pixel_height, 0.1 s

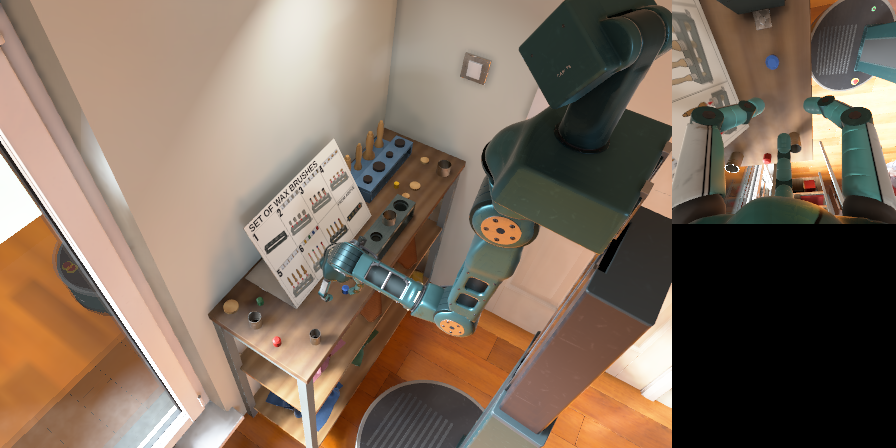R 14 1131 717, 1 100 1, 31 1 -95, 53, tips 0 -35 152, 30 18 153, -30 17 152. Base. Camera 1233, 1 77 64, 100 -1 0

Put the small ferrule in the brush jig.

R324308092499484501500t500500500i500500500m500500500
